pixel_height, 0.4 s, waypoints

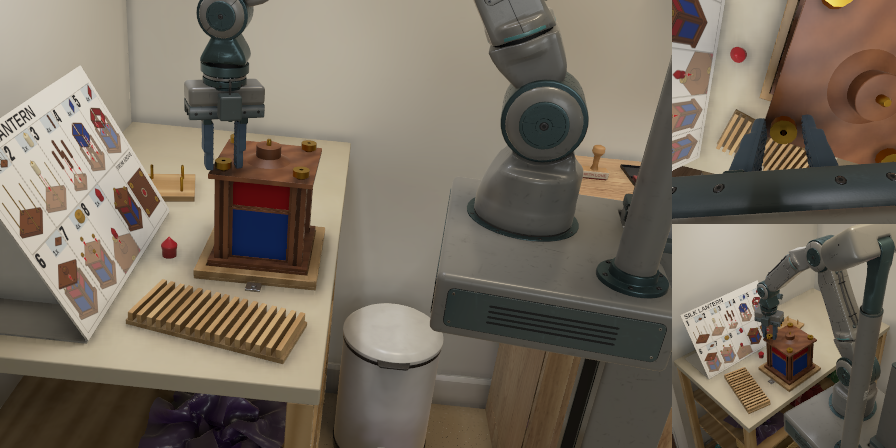R -138 427 1060, 0 100 0, 94 0 34, 34. Base. Camera 619, 4 44 90, 100 -8 0

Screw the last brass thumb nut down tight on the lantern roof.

R223159191499387499500 B500500500
